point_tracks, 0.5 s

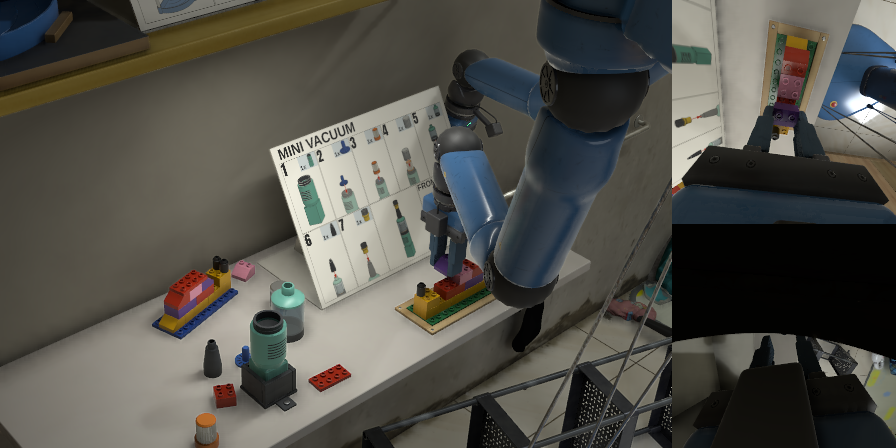R 227 -128 2189, -17 78 61, 56 -43 71, 33. L 191 67 1831, -3 84 54, 66 43 -62, 31. Base. Camera 1132, 3 -84 -54
0: (458.6, 112.3, 2.117)
1: (438.3, 166.1, 2.171)
2: (450.9, 156.1, 2.208)
10: (451.5, 202.6, 1.766)
11: (455.9, 268.2, 1.815)
12: (434.8, 255.0, 1.847)
base: (0.000, 0.000, 0.000)

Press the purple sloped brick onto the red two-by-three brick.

0: (457.7, 117.0, 2.122)
1: (437.2, 170.4, 2.177)
2: (449.7, 160.3, 2.214)
10: (451.7, 204.2, 1.767)
11: (453.6, 268.1, 1.821)
12: (437.5, 258.2, 1.844)
